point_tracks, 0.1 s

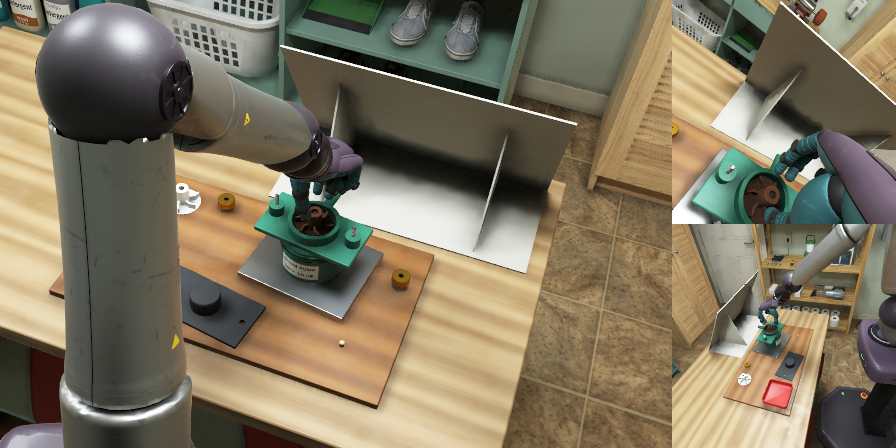R -29 -32 1120, -6 68 73, 45 -64 62, 36, tips 15 22 124, 24 72 126, 6 73 126, -10 40 66, -21 39 59. Base. Camera 1836, 6 -68 -73
0: (317.5, 132.1, 1.032)
1: (304.0, 212.4, 1.103)
2: (323.4, 186.7, 1.138)
3: (0.015, 0.022, 0.124)
4: (0.024, 0.072, 0.126)
5: (0.006, 0.073, 0.126)
6: (-0.010, 0.040, 0.066)
7: (-0.021, 0.039, 0.059)
base: (0.000, 0.000, 0.000)

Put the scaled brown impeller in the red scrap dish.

0: (318.0, 134.6, 1.036)
1: (304.5, 214.5, 1.107)
2: (323.9, 188.9, 1.141)
3: (0.015, 0.021, 0.124)
4: (0.024, 0.073, 0.126)
